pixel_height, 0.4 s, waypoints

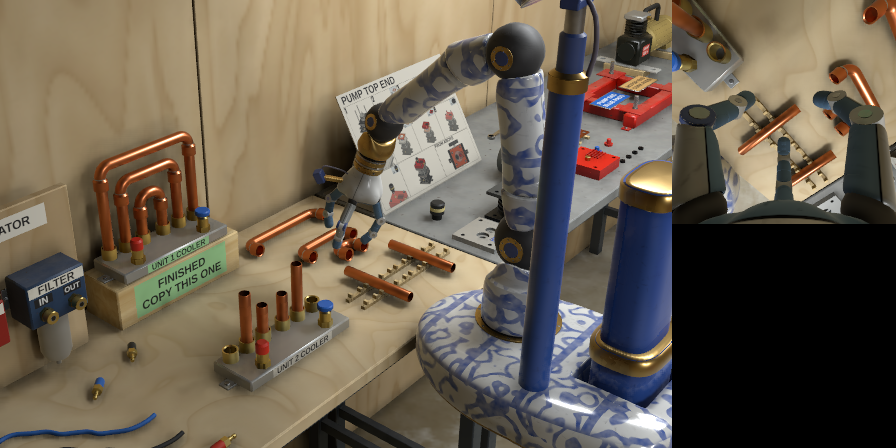R 14 926 1717, -30 95 0, 30 10 95, 74, tips 0 -45 147, 39 23 147, -39 22 147. Base. Camera 1053, 0 47 88, 100 0 0

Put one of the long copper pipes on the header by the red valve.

R354247078517539459501t500500500i500500500m500500500 B500500500
